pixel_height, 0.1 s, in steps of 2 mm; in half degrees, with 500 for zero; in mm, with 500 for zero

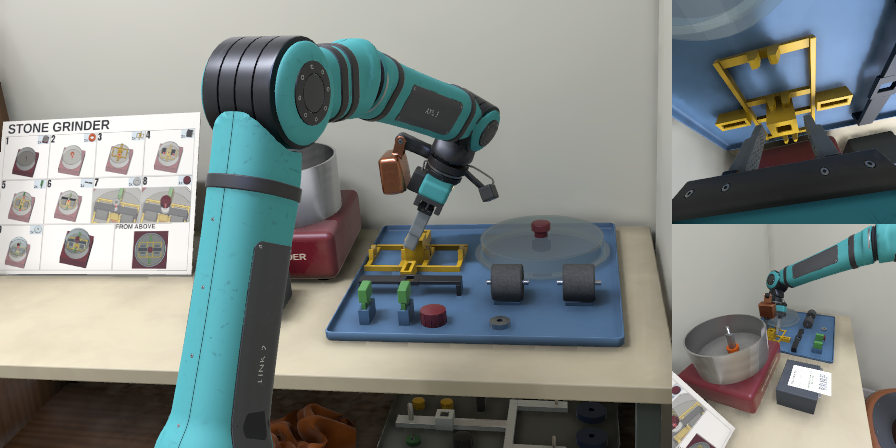R 77 558 1454, -44 89 12, -26 0 -97, 54. Camera 1369, -4 34 94, 99 11 0

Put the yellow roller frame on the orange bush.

R415242398
